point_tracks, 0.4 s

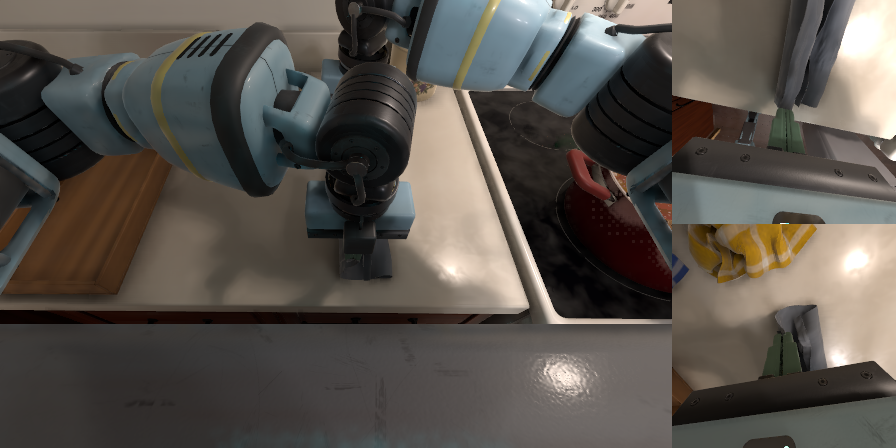R 23 -158 521, -10 54 84, 100 5 8, 1. L 24 37 401, -1 54 84, 100 1 0, 0. Base. Head 0 57. Camera 1360, 0 -54 -84
0: (359.4, 69.5, 0.421)
1: (342.2, 134.5, 0.521)
2: (353.9, 135.4, 0.522)
10: (358.6, 196.3, 0.300)
11: (359.3, 249.9, 0.401)
12: (344.8, 249.8, 0.401)
base: (0.000, 0.000, 0.000)
head: (0.000, 1.001)

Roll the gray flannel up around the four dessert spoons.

0: (391.3, 71.3, 0.423)
1: (363.6, 134.8, 0.521)
2: (374.4, 136.4, 0.524)
10: (398.0, 198.4, 0.301)
11: (386.9, 251.4, 0.402)
12: (372.5, 251.1, 0.402)
